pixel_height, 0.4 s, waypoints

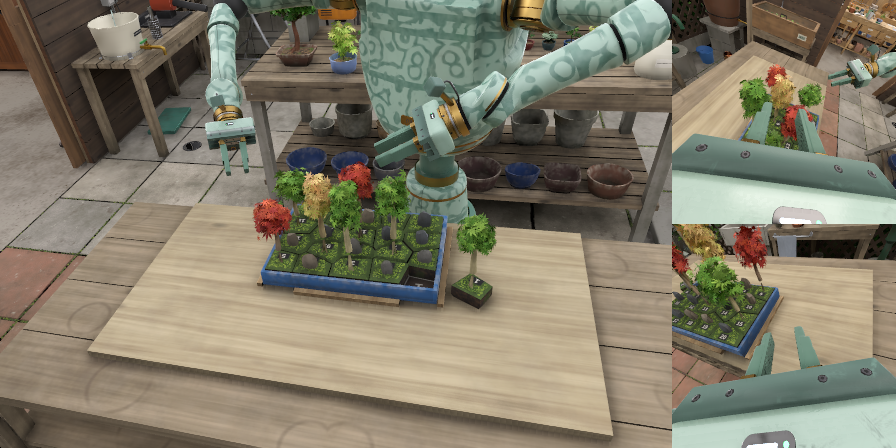R -284 637 1045, 18 47 -86, -97 -7 -24, 30. L 40 500 835, -91 42 1, 0 -2 100, 34. Base. Camera 794, -5 62 79, 100 9 0

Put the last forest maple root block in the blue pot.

R236167157 L457184270500531495500 B500500500
